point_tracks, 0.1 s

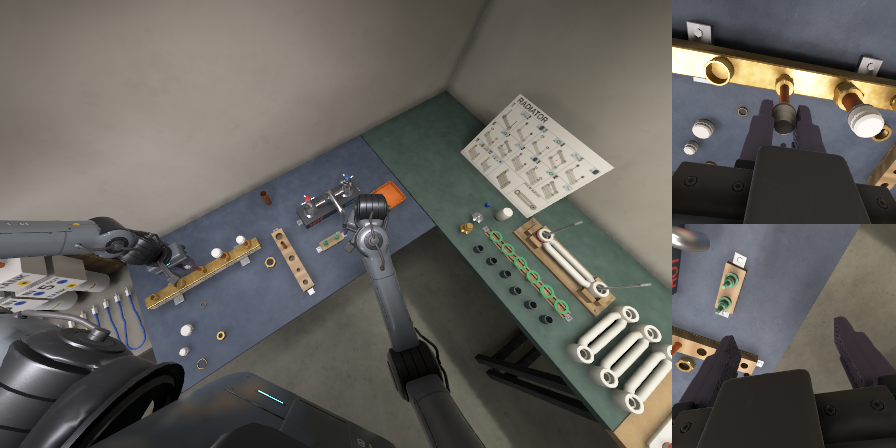R 82 38 750, 0 36 93, 93 35 -14, 94. L -506 139 787, 0 36 93, 85 -50 19, 23. Base. Head 22 69. Camera 944, 0 -36 -93
0: (364.9, 221.1, 0.638)
1: (344.0, 228.7, 0.758)
2: (377.2, 241.2, 0.743)
10: (160.9, 255.6, 0.675)
11: (191.8, 260.5, 0.791)
12: (179.7, 267.2, 0.783)
base: (0.000, 0.000, 0.000)
head: (0.382, 1.199)

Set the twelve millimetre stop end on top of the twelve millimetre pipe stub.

0: (364.8, 221.1, 0.638)
1: (343.9, 228.7, 0.758)
2: (377.2, 241.2, 0.742)
10: (162.4, 256.7, 0.678)
11: (189.8, 263.2, 0.792)
12: (184.1, 266.3, 0.788)
head: (0.384, 1.199)
